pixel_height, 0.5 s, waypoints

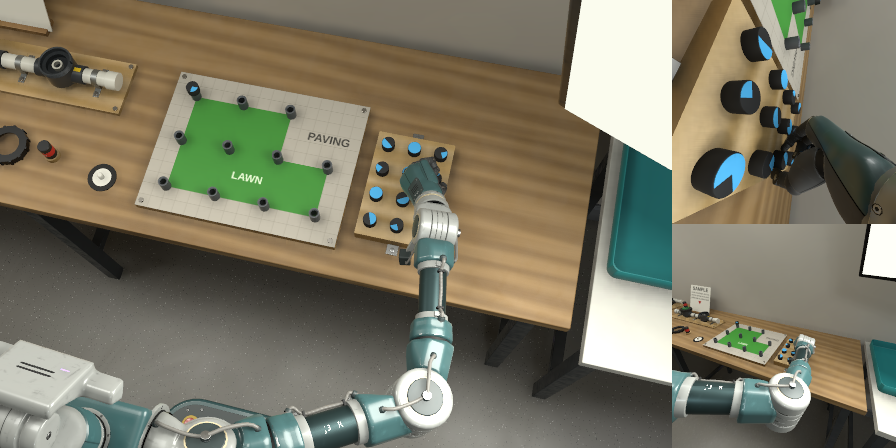R 110 1446 608, 49 73 48, -70 0 71, 16, tips 15 26 124, 15 70 125, 6 43 74, -10 40 66, -22 39 60. Base. Camera 1489, -6 94 33, 100 6 0

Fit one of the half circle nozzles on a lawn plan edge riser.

R433177050500500500484t500511497i502488497m500500497r500500498l501500498 B500500500
